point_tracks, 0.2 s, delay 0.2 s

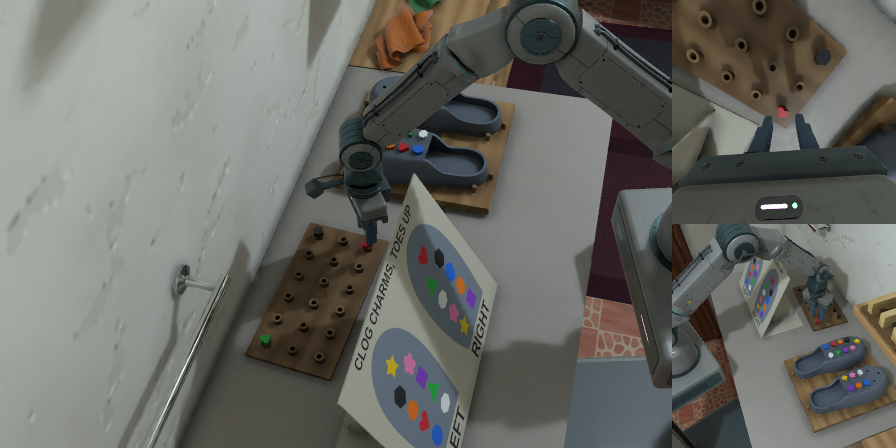R 57 11 1553, 8 63 77, -32 -72 62, 32. Base. Camera 1272, -8 -63 -77
0: (362.5, 185.3, 1.460)
1: (370.9, 239.1, 1.536)
2: (361.2, 218.7, 1.569)
base: (0.000, 0.000, 0.000)

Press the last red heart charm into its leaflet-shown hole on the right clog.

0: (361.7, 186.6, 1.460)
1: (370.3, 240.2, 1.537)
2: (360.8, 219.7, 1.569)
